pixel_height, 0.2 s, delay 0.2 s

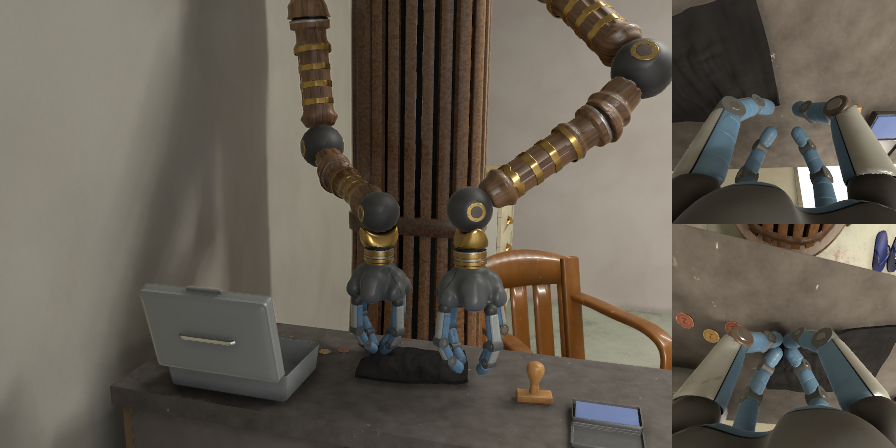R 84 550 1336, 1 100 1, 59 0 -81, 12, tips 0 -16 177, 13 -2 175, 0 16 176, -16 0 176. L 245 520 1183, 3 100 -6, 90 0 44, 39, tips 0 30 179, 32 0 180, 0 -29 179, -30 0 179. Camera 577, 0 21 98, 100 1 0

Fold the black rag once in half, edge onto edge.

R377332053500500500529t500486502i517501503m500514502r487501502 L462338075505488502501t500500500i498500499m500500501r500500501
